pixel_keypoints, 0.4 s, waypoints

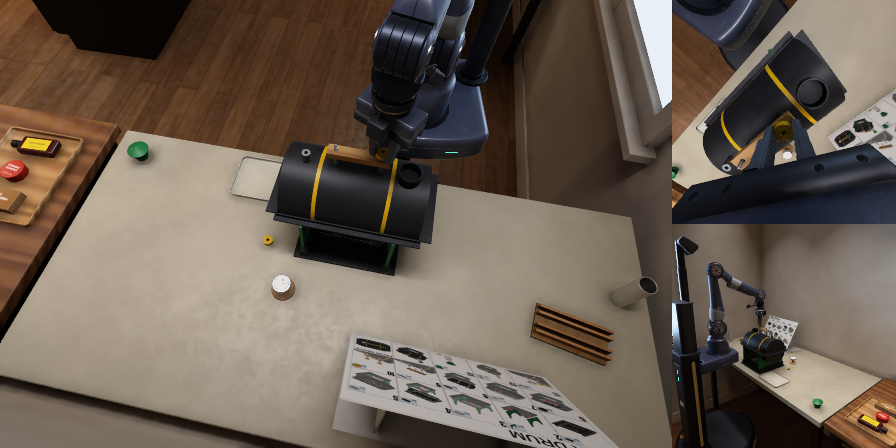R 87 -132 712, -1 46 89, 79 55 -27, 25. Base. Camera 1630, 1 -47 -88

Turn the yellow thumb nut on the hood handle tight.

R554322500541384501550402500 B500500500
